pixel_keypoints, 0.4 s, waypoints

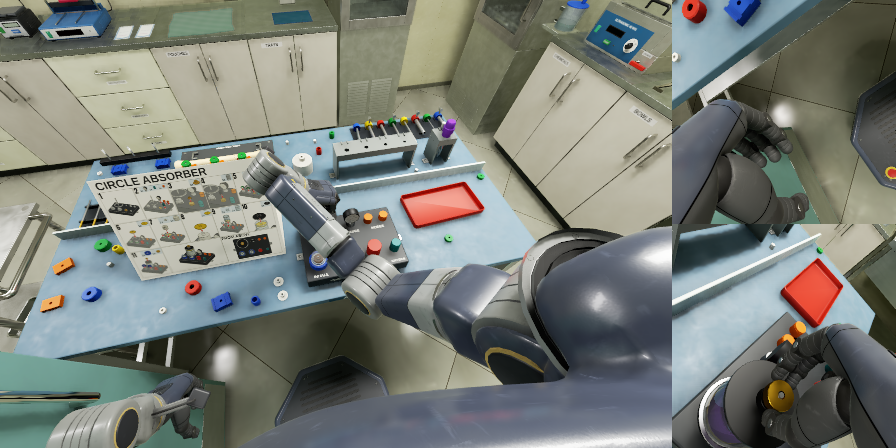R -44 -40 718, 0 55 83, 89 -38 26, 27, tips 15 27 124, 24 68 125, 6 68 126, -10 40 66, -21 39 59. L -279 382 519, 15 86 49, 28 44 -85, 40, tips 15 -19 124, 21 -74 125, 4 -74 126, -12 -75 122, -27 -77 109. Base. Head -18 56. Camera 738, 0 -55 -83

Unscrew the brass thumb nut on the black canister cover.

R481433503479482503487473501t501516495i499490497m500491496r500500497l501500497 L333735498358811496363758505t500501500i500501500m500500500r500500500l500500500 B500500500
